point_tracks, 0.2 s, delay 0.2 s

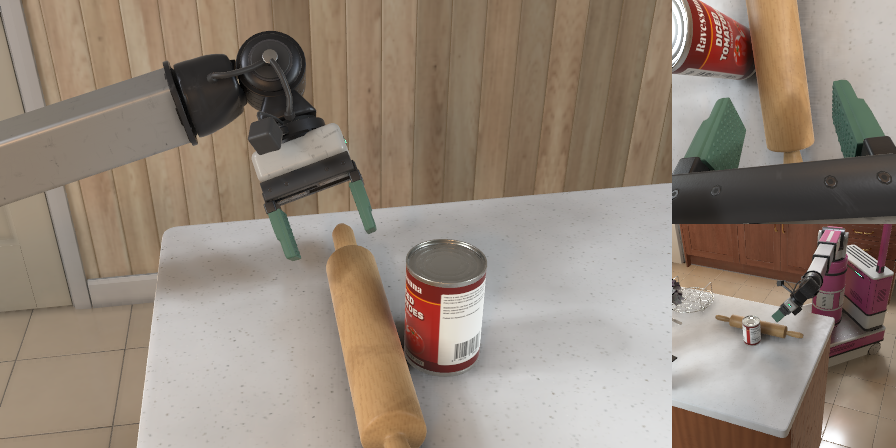R -7 11 797, 33 93 -14, -94 34 6, 73. Camera 510, -3 -86 -51
0: (290.2, 126.6, 0.814)
1: (370.6, 217.8, 0.794)
2: (285.7, 248.8, 0.800)

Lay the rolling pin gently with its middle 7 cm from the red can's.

0: (246.1, 74.3, 0.781)
1: (345.5, 158.1, 0.764)
2: (242.2, 205.9, 0.776)
